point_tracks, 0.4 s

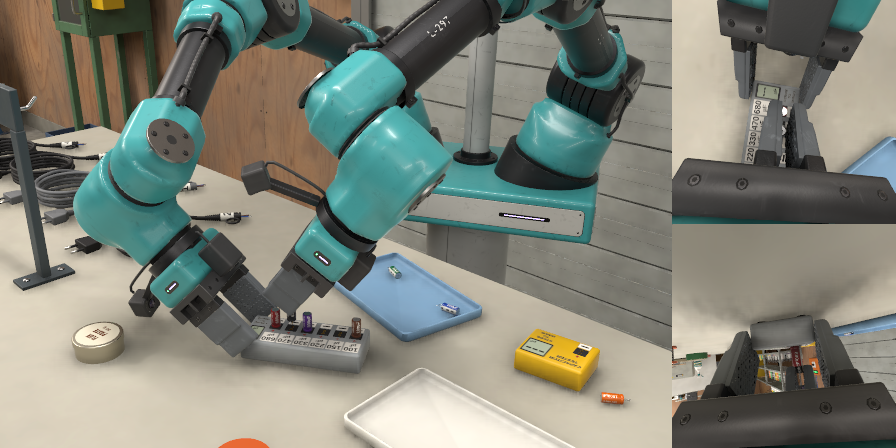R -94 107 784, 69 71 11, 25 -38 89, 54. L -53 72 767, -59 67 45, 23 -39 89, 8. Camera 435, -1 -92 -39
0: (168.5, 243.4, 0.770)
1: (235.5, 340.4, 0.751)
2: (259.9, 305.6, 0.817)
10: (353.2, 213.9, 0.713)
11: (288.9, 284.9, 0.779)
12: (281.2, 297.5, 0.754)

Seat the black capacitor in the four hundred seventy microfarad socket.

0: (168.8, 245.0, 0.771)
1: (238.2, 338.5, 0.758)
2: (257.9, 310.2, 0.812)
10: (353.8, 217.8, 0.715)
11: (287.9, 289.9, 0.777)
12: (282.3, 299.0, 0.759)
